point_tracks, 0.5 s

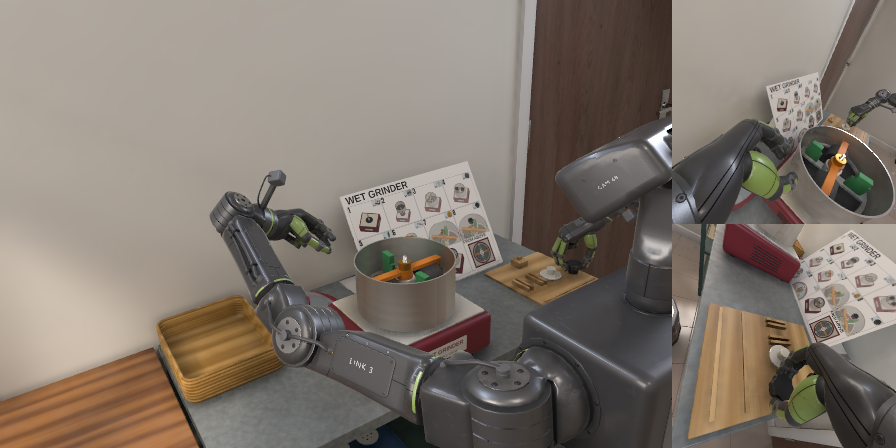R 619 105 1411, 8 92 39, -99 4 12, 32, tips 15 23 124, 24 70 125, 6 71 125, -10 40 61, -21 40 55. L -20 41 1124, 79 57 20, -6 40 -91, 27, tips 15 -26 124, 24 -67 126, 6 -67 125, -10 -40 66, -21 -39 60. Base. Camera 748, -8 -91 -40
0: (577.4, 221.0, 1.364)
1: (583.7, 263.1, 1.408)
2: (562.7, 263.7, 1.414)
3: (0.015, 0.023, 0.124)
4: (0.024, 0.070, 0.125)
5: (0.006, 0.071, 0.125)
6: (-0.010, 0.040, 0.061)
7: (-0.021, 0.040, 0.055)
10: (278.1, 209.0, 1.099)
11: (324.5, 247.7, 1.102)
12: (326.2, 237.9, 1.145)
13: (0.015, -0.026, 0.124)
14: (0.024, -0.067, 0.126)
15: (0.006, -0.067, 0.125)
16: (-0.010, -0.040, 0.066)
17: (-0.021, -0.039, 0.060)
base: (0.000, 0.000, 0.000)

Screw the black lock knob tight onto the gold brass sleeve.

0: (560.5, 202.4, 1.310)
1: (564.1, 246.5, 1.357)
2: (549.0, 247.6, 1.358)
3: (0.016, 0.044, 0.118)
4: (0.023, 0.059, 0.122)
5: (0.006, 0.060, 0.121)
6: (-0.010, 0.040, 0.058)
7: (-0.021, 0.041, 0.052)
10: (278.0, 209.1, 1.099)
11: (324.5, 247.7, 1.102)
12: (326.1, 237.9, 1.145)
14: (0.024, -0.068, 0.126)
16: (-0.010, -0.040, 0.065)
